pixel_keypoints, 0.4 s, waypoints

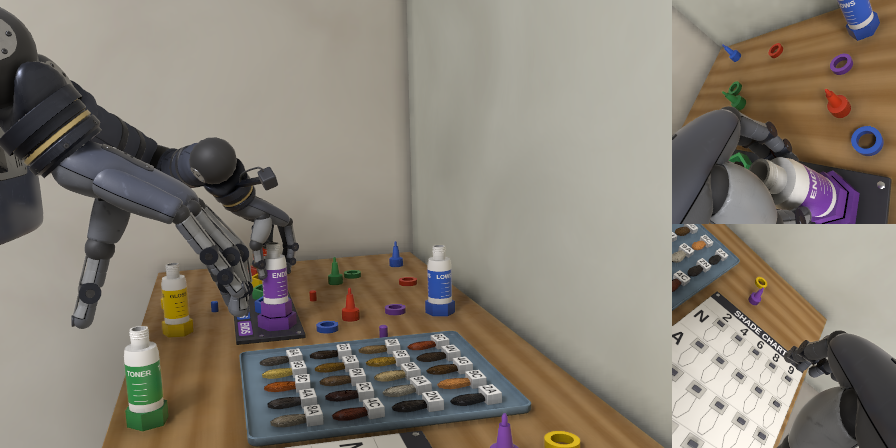R -140 64 561, 4 98 18, 96 -9 25, 96, tips 15 -12 123, 21 106 124, 4 106 125, -13 107 122, -28 104 102. L -105 75 1207, 5 98 18, -64 17 -75, 34, tips 16 -19 124, 24 -67 125, 7 -67 125, -10 -43 56, -22 -42 51. Base. Camera 395, -5 -98 -18

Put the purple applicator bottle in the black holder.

R311394500 L434471501430577506446570497t502475494i498510497m499511496r500500500l501501501
